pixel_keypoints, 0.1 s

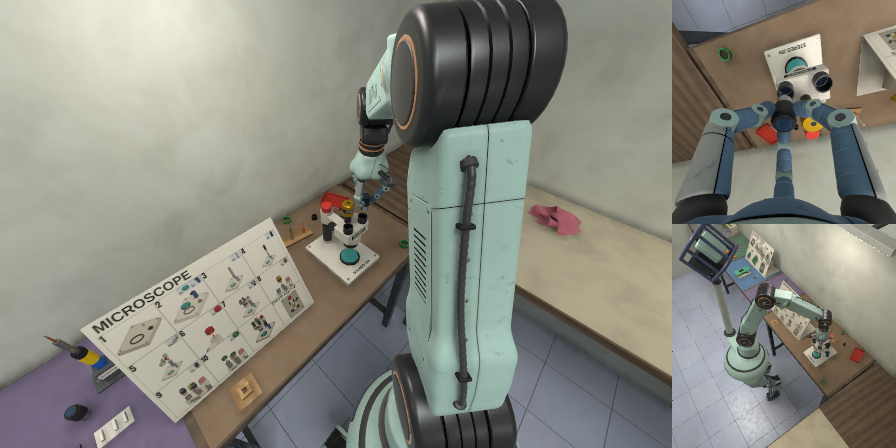R 82 -72 720, -1 68 73, -100 -1 1, 23, tips 0 -20 147, 17 10 146, -17 10 147. Base. Camera 1543, 0 -70 -72

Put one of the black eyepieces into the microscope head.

R532411511532465510522465509t500511495i487493494m514491492
